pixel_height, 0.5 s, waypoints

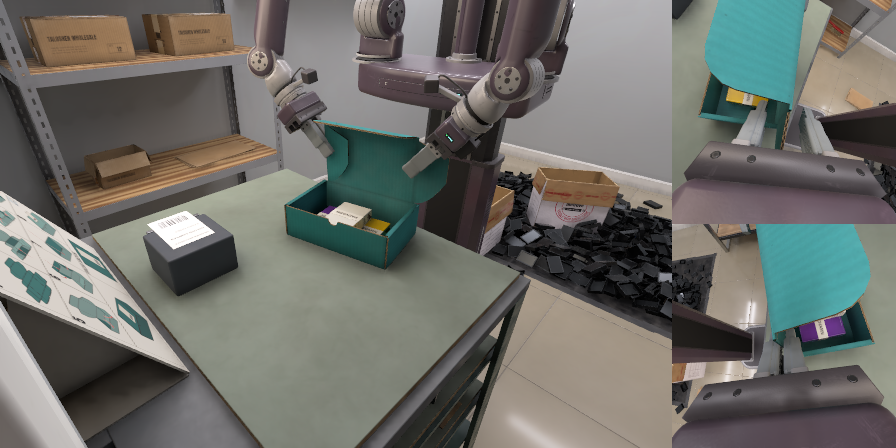R -13 283 793, 60 74 -31, -55 10 -83, 8. L 159 273 688, -50 76 40, 53 -10 84, 46. Base. Camera 449, 0 51 86, 100 -1 0

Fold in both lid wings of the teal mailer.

R329151160501500500499 L464164189500499500500 B500500500
